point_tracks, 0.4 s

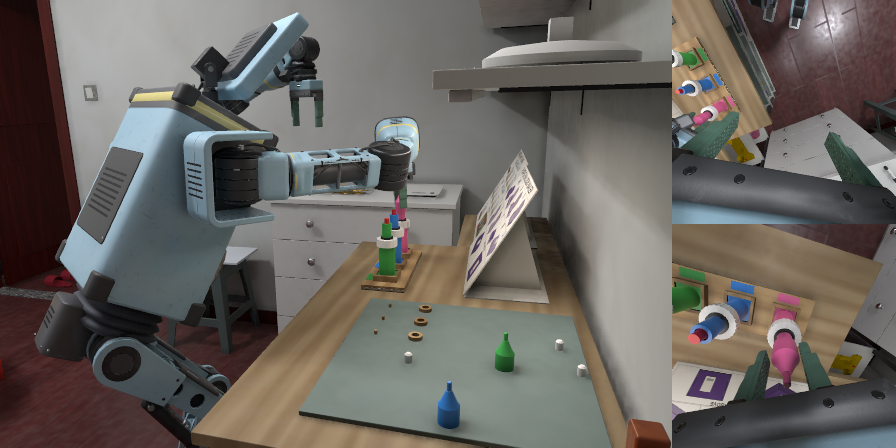R 187 -62 1483, 9 96 25, -18 -23 96, 38. L -86 -302 1532, 3 97 24, -60 -17 78, 110. Base. Camera 476, -3 -97 -24
0: (397.0, 160.2, 1.453)
1: (402.8, 203.5, 1.455)
2: (396.7, 199.7, 1.511)
10: (304.5, 79.7, 1.503)
11: (294.4, 121.1, 1.582)
12: (318.9, 122.0, 1.481)
base: (0.000, 0.000, 0.000)

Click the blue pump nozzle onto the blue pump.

0: (397.0, 157.8, 1.451)
1: (403.2, 201.5, 1.449)
2: (396.3, 197.2, 1.512)
10: (304.5, 79.8, 1.503)
11: (294.4, 121.2, 1.582)
12: (318.9, 122.1, 1.481)
